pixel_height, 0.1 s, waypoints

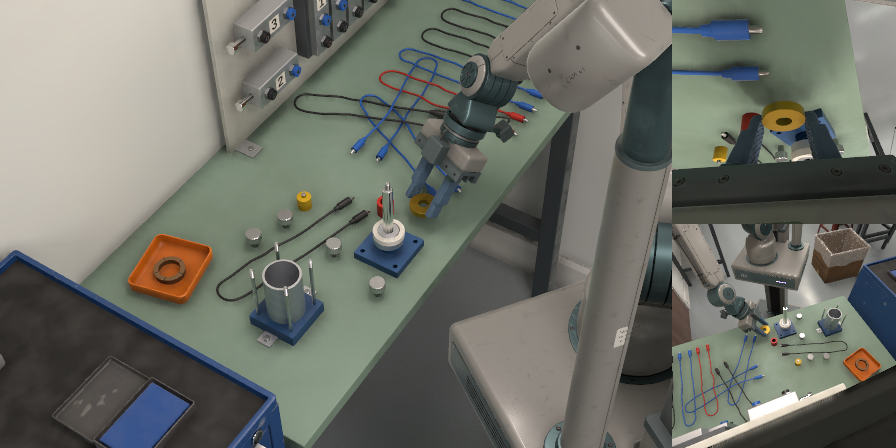R 77 1295 1226, -45 85 -29, 53 -1 -85, 43. Base. Camera 1336, -4 74 67, 100 5 0

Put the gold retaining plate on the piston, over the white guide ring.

R420167119500501501492 B500500500
